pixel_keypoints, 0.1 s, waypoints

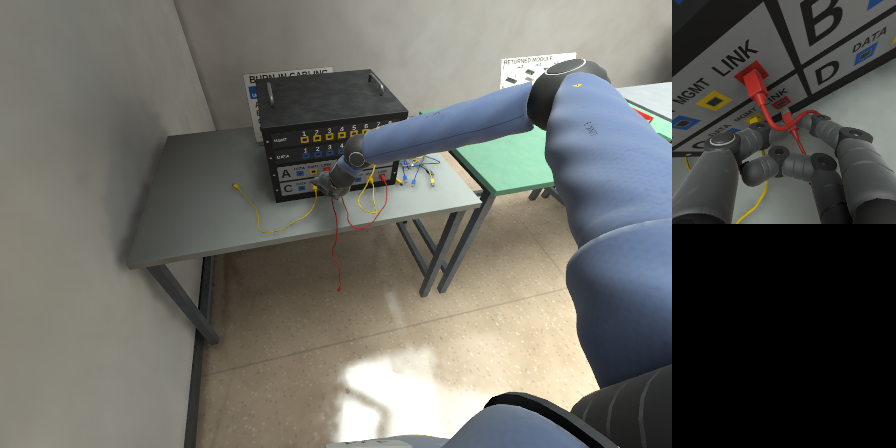R -33 -129 1084, -21 5 98, 89 42 17, 0, tips 0 -6 169, 15 20 176, -15 -25 119. Base. Head -14 46. Camera 1566, 0 -69 -73

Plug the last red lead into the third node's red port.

R497439500t500514491i500479492m500500500 B499500500 E500500
